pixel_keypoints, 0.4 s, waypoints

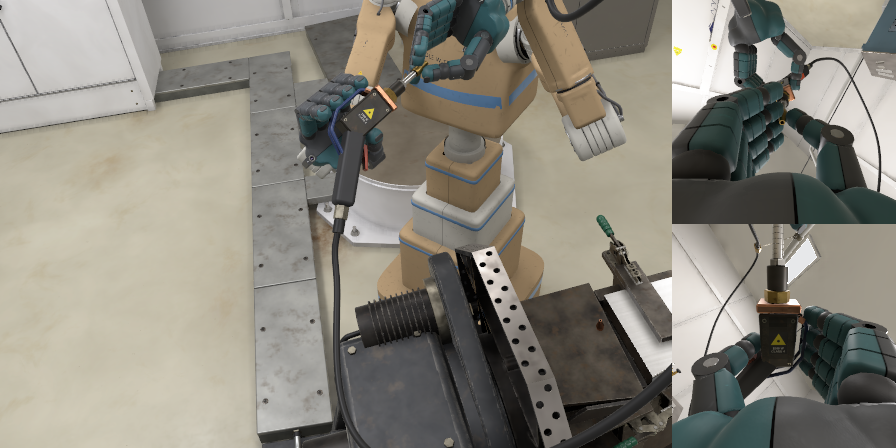R 32 -179 1051, 25 -14 -96, -65 -76 -6, 55, tips 0 -44 180, 43 37 183, 14 37 183, -14 37 183, -43 37 183. L 158 -278 1084, -70 67 -23, 71 67 -23, 2, tips 0 16 181, 43 -12 183, 14 -12 183, -14 -12 183, -43 -12 183. Camera 2017, -11 -71 -69

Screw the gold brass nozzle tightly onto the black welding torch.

R501368499531358498509317500t500529494i500490498m500486495r500487496l500490498 L633199501591260496586260505t500492497i500503499m500503498r500503498l500503499
